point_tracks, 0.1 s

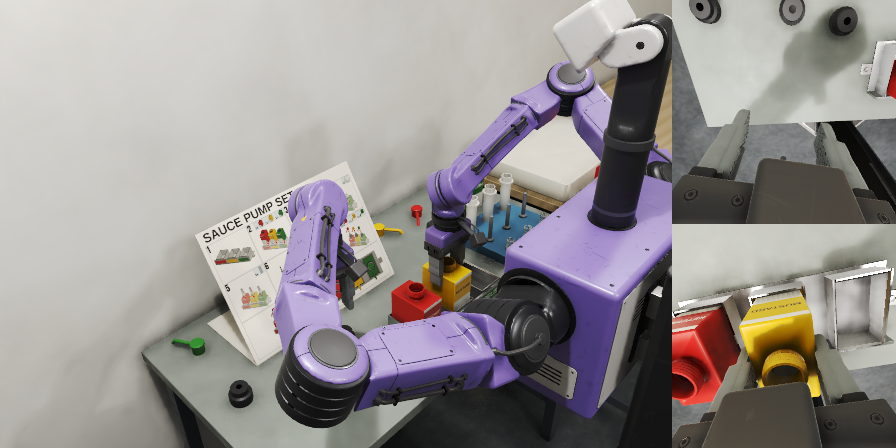R 239 103 1321, 7 84 54, 73 -41 54, 58. L -14 148 1073, 7 84 54, 87 -31 37, 68. Base. Camera 925, -7 -84 -54
0: (447.4, 224.2, 1.256)
1: (433.9, 278.9, 1.300)
2: (456.8, 262.6, 1.342)
10: (321.6, 251.9, 1.008)
11: (348.7, 298.4, 1.090)
12: (304.7, 316.7, 1.057)
base: (0.000, 0.000, 0.000)

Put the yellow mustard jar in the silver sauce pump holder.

0: (447.2, 229.2, 1.263)
1: (434.3, 283.0, 1.308)
2: (455.9, 267.5, 1.348)
10: (321.6, 251.9, 1.008)
11: (348.7, 298.5, 1.089)
12: (304.7, 316.8, 1.057)
